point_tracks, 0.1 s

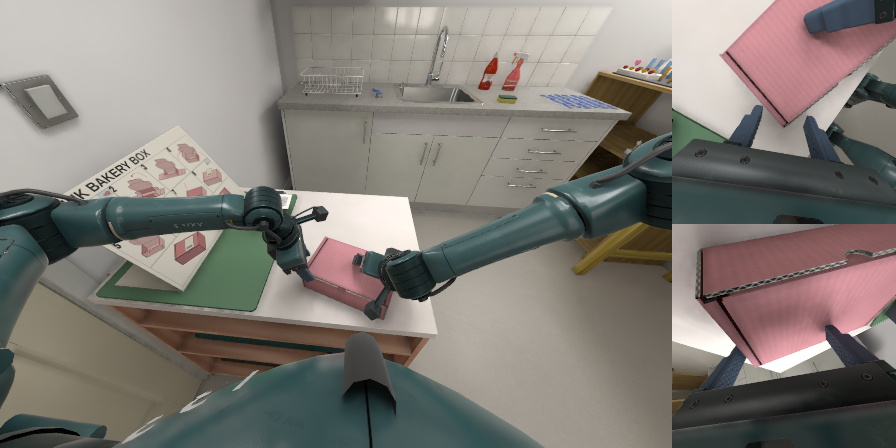R 106 111 557, -5 16 99, -94 -34 0, 110. L -71 98 541, 25 59 77, 22 74 -64, 58. Base. Head 6 43. Camera 534, 0 -73 -69
0: (392.3, 270.3, 0.438)
1: (402.2, 276.7, 0.556)
2: (353.0, 258.9, 0.557)
10: (284.6, 236.6, 0.449)
11: (308.0, 278.2, 0.516)
12: (303.6, 250.5, 0.566)
base: (0.000, 0.000, 0.000)
head: (0.100, 0.758)

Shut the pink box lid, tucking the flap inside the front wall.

0: (391.7, 270.1, 0.439)
1: (402.6, 277.0, 0.556)
2: (353.2, 259.8, 0.558)
10: (284.7, 236.5, 0.449)
11: (308.1, 278.1, 0.516)
12: (303.7, 250.4, 0.566)
